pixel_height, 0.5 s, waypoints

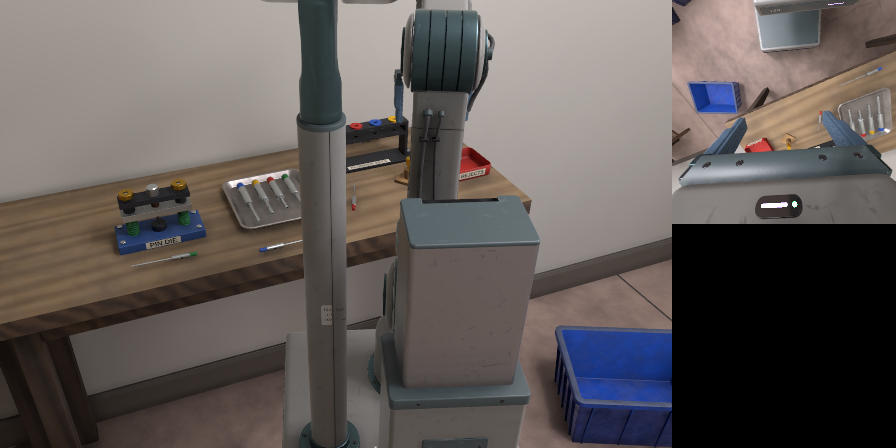R 170 528 1152, 0 100 0, -100 0 -4, 110. Base. Camera 808, -1 56 83, 100 1 0

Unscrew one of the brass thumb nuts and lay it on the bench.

R431113279 B597505560
